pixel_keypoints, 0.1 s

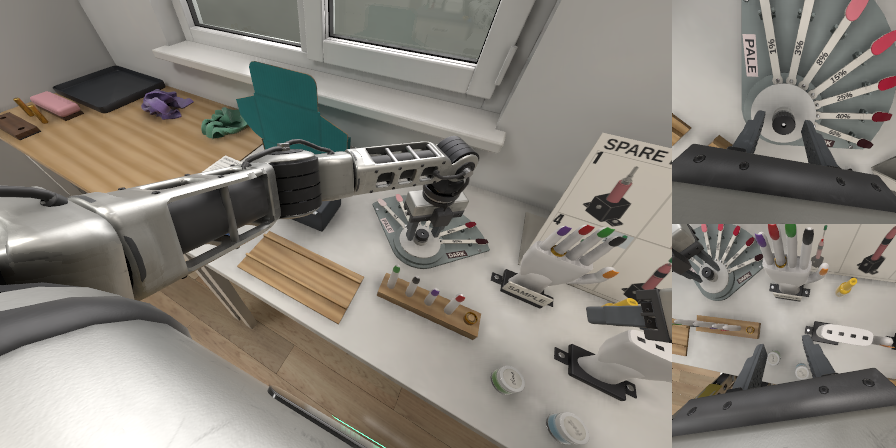R 358 117 321, 5 31 95, 99 11 -8, 50. L 204 21 608, 0 63 77, 99 -12 9, 52. Base. Head 26 50. Camera 532, 0 -64 -77

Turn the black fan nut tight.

L601457500590508503580517497 B500500500 E500500
